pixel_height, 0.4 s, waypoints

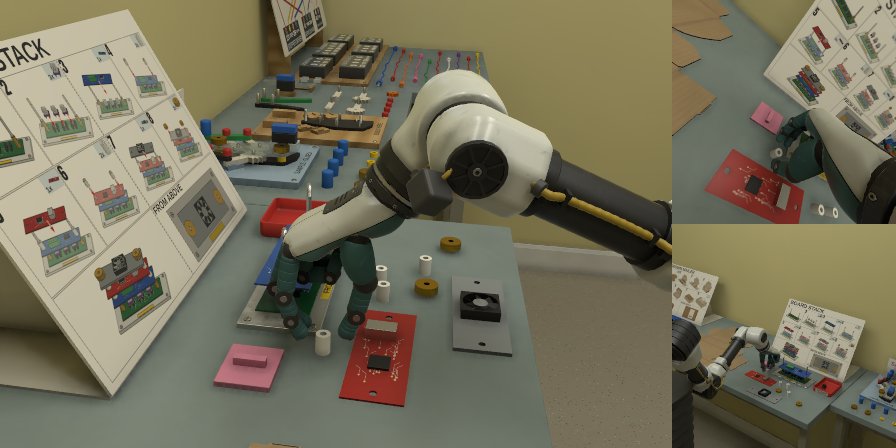R -1 340 553, 0 100 0, -99 0 15, 26, tips 15 26 125, 24 67 126, 6 67 125, -10 40 66, -21 39 60. Base. Camera 372, 1 40 92, 100 -3 0

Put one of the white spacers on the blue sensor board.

R322335018500500500499t500500500i500500500m500500500r500500500l500500500 B500500500
